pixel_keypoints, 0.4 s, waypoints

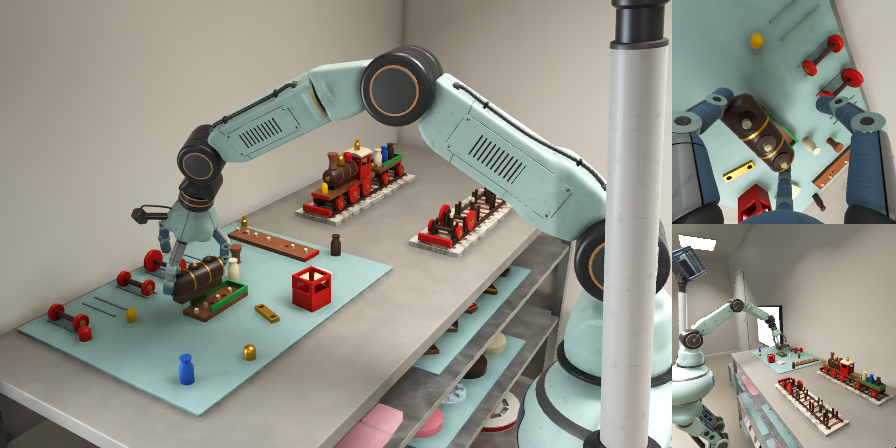R -279 71 1310, -27 73 63, 21 -59 78, 108, tips 0 -69 146, 42 25 148, -59 35 146. Base. Camera 683, 1 -92 -39

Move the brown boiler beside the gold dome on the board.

R382524446355628456385564448t501514502i498499500m514485502 B500500500
